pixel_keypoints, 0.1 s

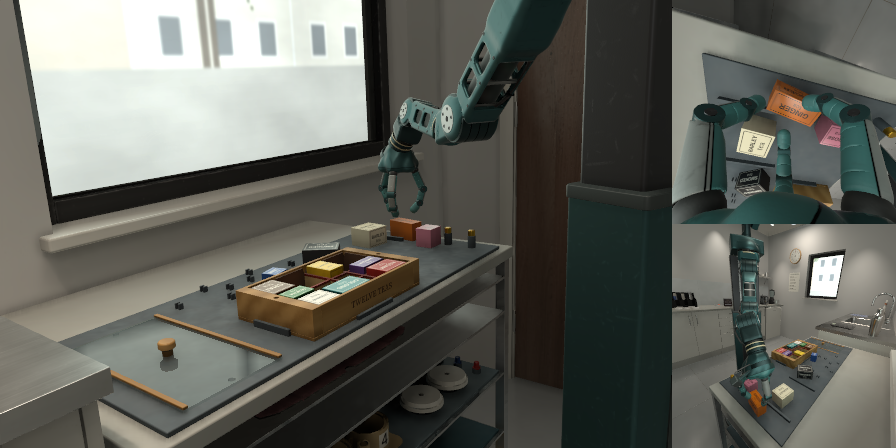R 159 -39 1462, 6 97 22, 58 15 -80, 51, tips 0 -34 152, 29 17 152, -29 17 153. Base. Camera 381, -6 -97 -22

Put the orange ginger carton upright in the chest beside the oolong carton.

R562414503553482505574489501t500500500i499500500m500500500 B500500500
